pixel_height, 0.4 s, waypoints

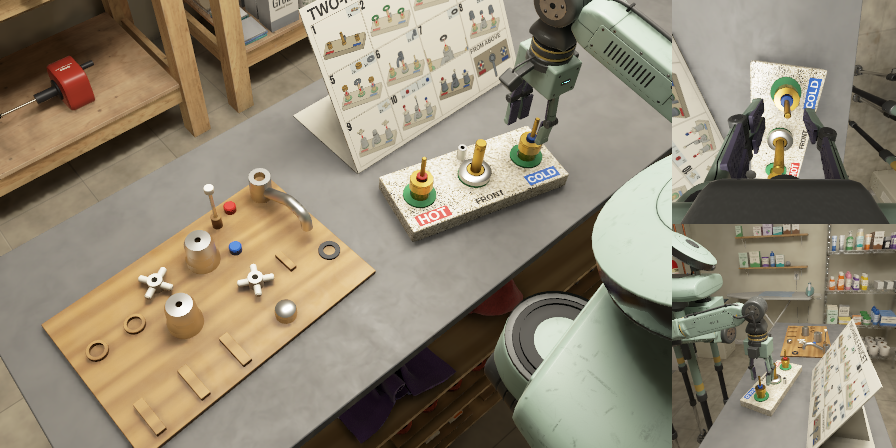R 309 826 821, 0 100 0, 50 0 -86, 50. Base. Camera 943, -1 80 60, 100 1 0

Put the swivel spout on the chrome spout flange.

R471105170500449500510 B500500500
